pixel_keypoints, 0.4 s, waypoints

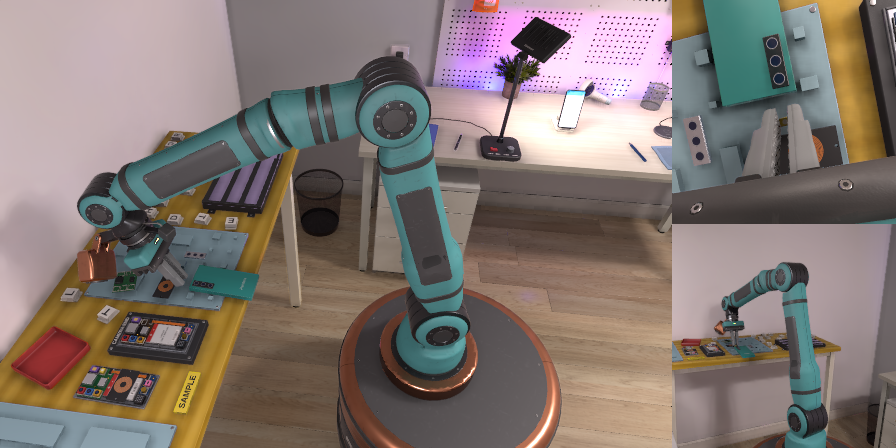R -335 115 1026, 41 71 57, -13 67 -73, 9. Camera 809, 0 -74 -67

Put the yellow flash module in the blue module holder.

R309526507347577505343588509
